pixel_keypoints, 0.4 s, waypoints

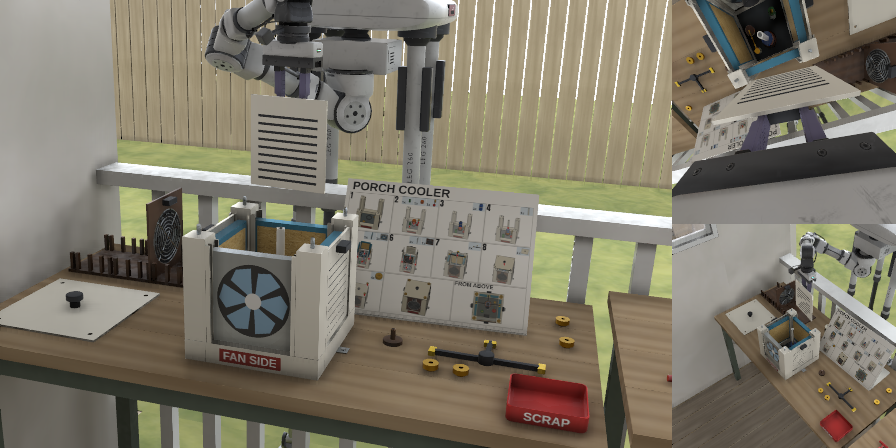R -88 -242 1520, -3 96 29, -92 -14 37, 39. Base. Camera 658, 3 -96 -29

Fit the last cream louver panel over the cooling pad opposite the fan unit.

R464246494476339497452336491 B500500500
